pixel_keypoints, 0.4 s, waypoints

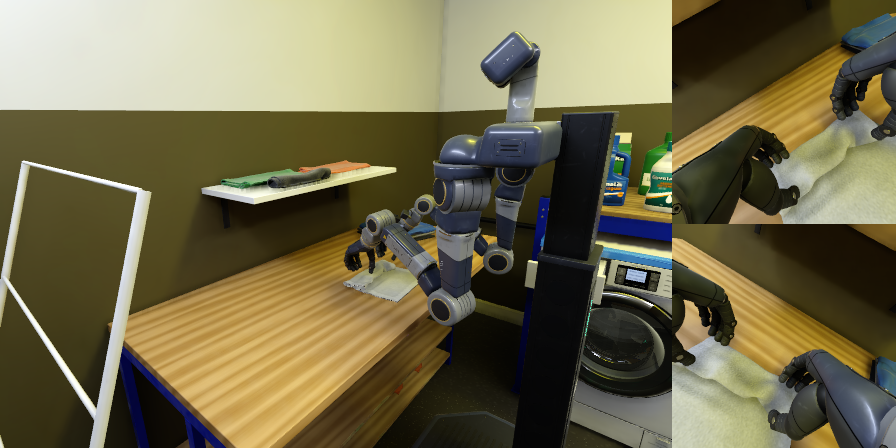R 190 118 1329, -12 99 12, -82 -16 55, 40, tips 15 19 124, 21 74 125, 4 74 125, -12 75 122, -28 77 109. L 99 150 1227, 17 89 42, 69 20 -70, 40, tips 15 -19 124, 21 -74 125, 4 -75 125, -12 -75 122, -28 -76 109. Base. Camera 1354, -3 -96 -28

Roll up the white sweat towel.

R554498501558548498540542503t500500500i500500500m500501500r500500500l500500500 L522518501534567498519559504t500500500i500499500m500500500r500500500l500500500 B500500500
